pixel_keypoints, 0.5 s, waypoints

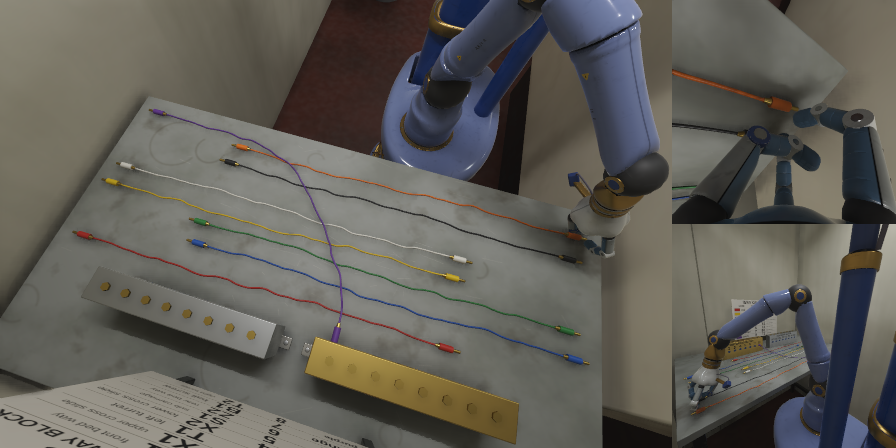R 558 29 691, 34 44 83, 90 12 -43, 29, tips 0 28 101, 17 10 133, -18 10 132. Base. Camera 676, 2 -35 -94

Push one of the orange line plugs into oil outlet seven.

R755479515725513511748517516t500500501i500500500m500500500 B500500500
